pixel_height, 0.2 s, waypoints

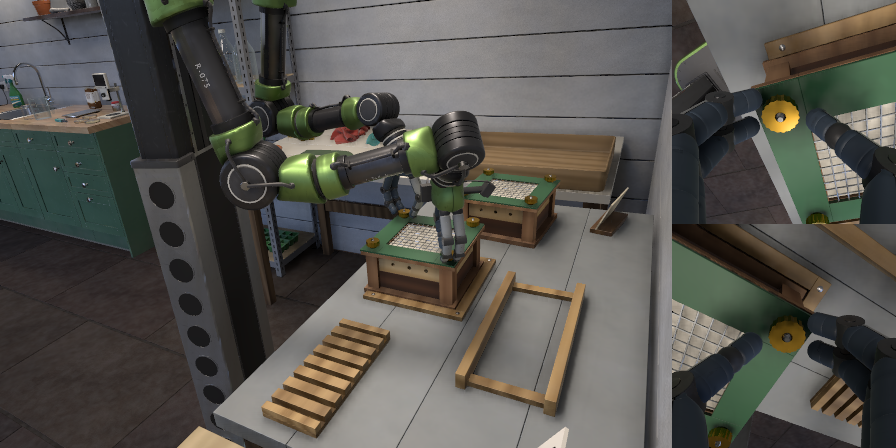R 166 437 828, 0 100 0, 6 0 -100, 33, tips 0 -25 144, 12 26 146, -12 25 146. L 115 441 1043, 0 100 -1, 61 0 -79, 33, tips 0 25 144, 12 -24 146, -12 -25 146. Base. Camera 565, -4 40 91, 99 10 0

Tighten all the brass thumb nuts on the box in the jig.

R446250122500499500501t500497501i500501501m500502501 L404210121500500500495t500500501i500500500m500501500 B500500500
